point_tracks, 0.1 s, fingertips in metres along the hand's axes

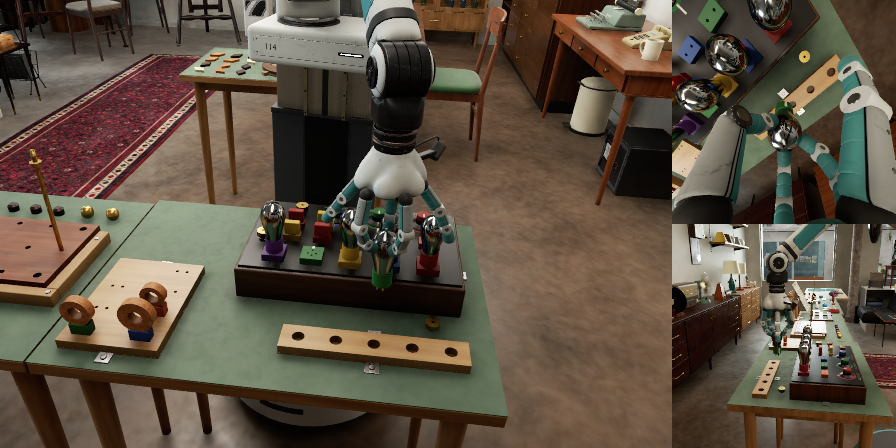R 75 21 794, -3 85 52, -23 50 -83, 36, tips 0 -25 145, 92 -30 144, 16 22 146, -15 21 146, -98 -32 141. Base. Camera 633, 3 -85 -53
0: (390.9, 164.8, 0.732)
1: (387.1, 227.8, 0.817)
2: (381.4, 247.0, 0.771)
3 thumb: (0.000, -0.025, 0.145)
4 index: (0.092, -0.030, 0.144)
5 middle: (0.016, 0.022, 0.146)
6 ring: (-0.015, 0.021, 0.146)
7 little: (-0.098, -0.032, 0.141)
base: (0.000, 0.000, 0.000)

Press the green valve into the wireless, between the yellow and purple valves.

0: (376.7, 153.6, 0.740)
1: (370.9, 219.0, 0.820)
2: (371.8, 233.1, 0.785)
3 thumb: (0.000, 0.004, 0.127)
4 index: (0.091, -0.029, 0.145)
5 middle: (0.000, -0.001, 0.130)
6 ring: (0.001, -0.001, 0.131)
